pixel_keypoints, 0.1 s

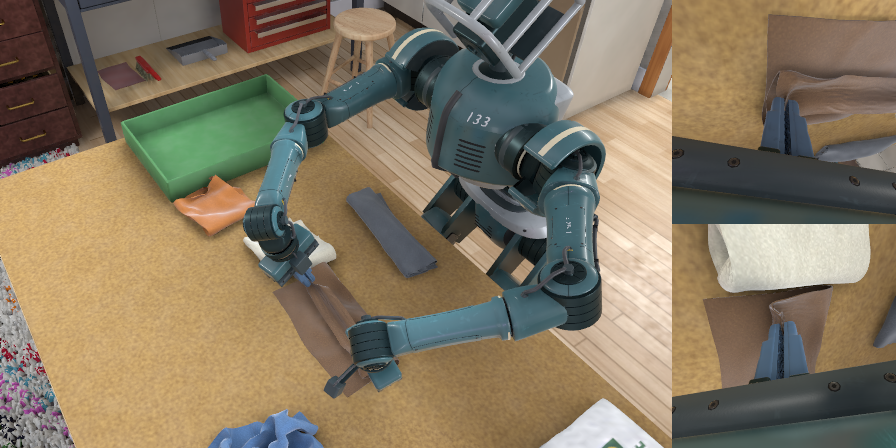R -59 111 1280, 32 54 78, 64 -73 24, 3. L 71 250 1137, 9 34 94, -48 -81 34, 3. Base. Camera 999, 1 -73 -69

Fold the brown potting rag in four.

R447535500465587500474571501 L537689500535694500542715499 B500500500
